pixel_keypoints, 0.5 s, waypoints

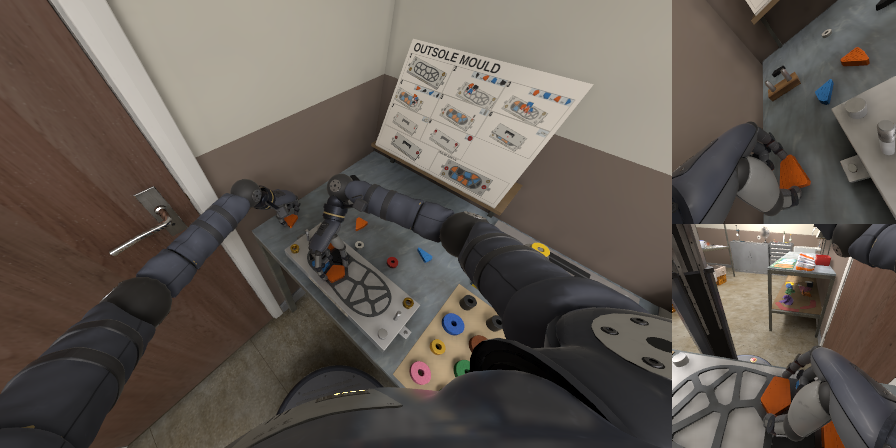R -4 124 641, 31 87 39, -81 46 -37, 36, tips 17 12 125, 15 81 125, 7 45 64, -10 42 58, -22 41 52. L -154 -23 793, 1 60 80, -56 67 -49, 25, tips 15 -18 124, 15 -73 126, 6 -43 71, -9 -40 63, -21 -39 57. Base. Head -14 52. Camera 631, 0 -61 -79

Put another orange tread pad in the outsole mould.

R483505484508553488487572481t499489500i500511500m500499504r500500502l500500502 L447451500451493505457484496t501492499i501508499m500500495r500500496l500499496 B500500500 E500500
